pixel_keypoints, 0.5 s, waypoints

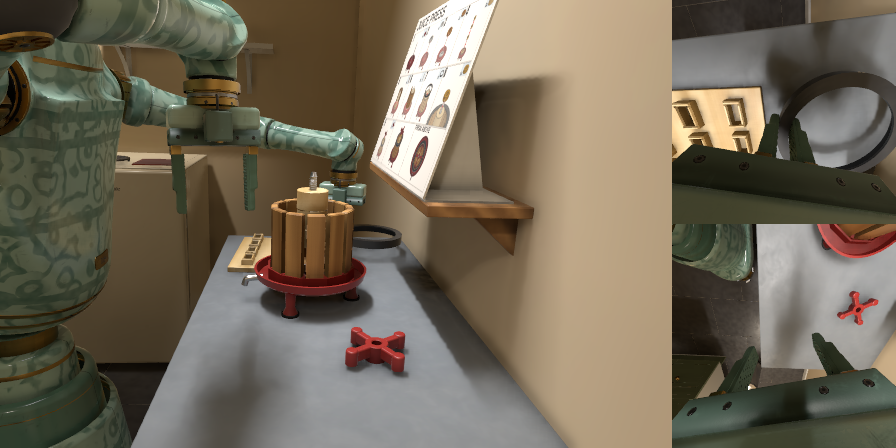R -156 -28 624, 1 99 13, 92 -6 39, 76. L 13 17 1219, -4 97 24, 97 9 -22, 15. Base. Camera 362, 4 -97 -24

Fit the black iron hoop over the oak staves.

R377327500 L464363383468443387459442385 B500500500
